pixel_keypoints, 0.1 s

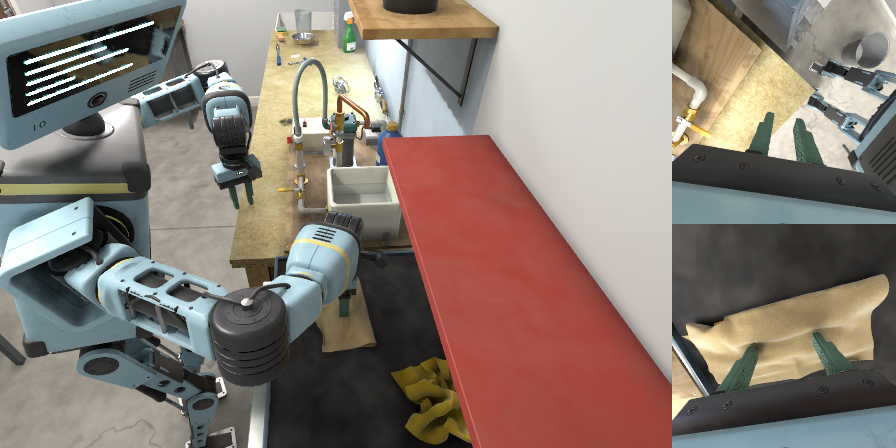R 11 169 892, -1 75 66, 14 66 -74, 76. L -248 -60 1030, -1 75 66, -86 34 -39, 28. Base. Camera 746, 0 -74 -67

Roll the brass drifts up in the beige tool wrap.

R507556502503586499509632505 L400408500 B500500500
